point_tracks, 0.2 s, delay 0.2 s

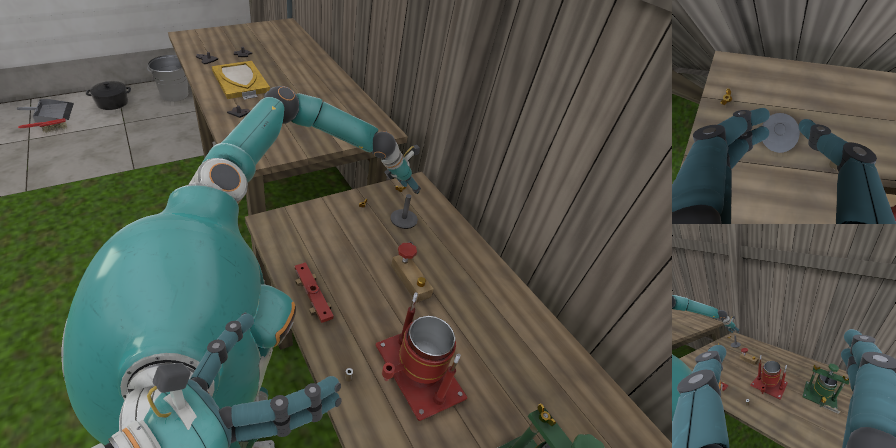R -61 148 502, 71 -39 59, 70 36 -62, 126, tips 0 -75 146, 12 74 147, -12 74 147. L 239 -122 1433, 47 41 78, 48 63 -61, 32, tips 0 25 145, 12 -24 147, -12 -24 147. Base. Camera 1794, 5 -72 -70
0: (181.1, 426.4, 0.431)
1: (242.0, 323.6, 0.547)
2: (325.0, 395.1, 0.457)
3: (0.000, -0.075, 0.146)
4: (0.012, 0.074, 0.147)
5: (-0.012, 0.074, 0.147)
10: (396.7, 165.0, 1.339)
11: (415.2, 189.2, 1.417)
12: (405.6, 179.7, 1.449)
13: (0.000, 0.025, 0.145)
14: (0.012, -0.024, 0.147)
15: (-0.012, -0.024, 0.147)
base: (0.000, 0.000, 0.000)

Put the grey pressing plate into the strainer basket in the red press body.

0: (181.2, 426.6, 0.431)
1: (242.1, 323.7, 0.547)
2: (325.2, 395.4, 0.457)
10: (396.3, 167.3, 1.345)
11: (414.8, 191.2, 1.423)
12: (405.2, 181.6, 1.455)
13: (0.000, 0.026, 0.146)
15: (-0.012, -0.025, 0.147)
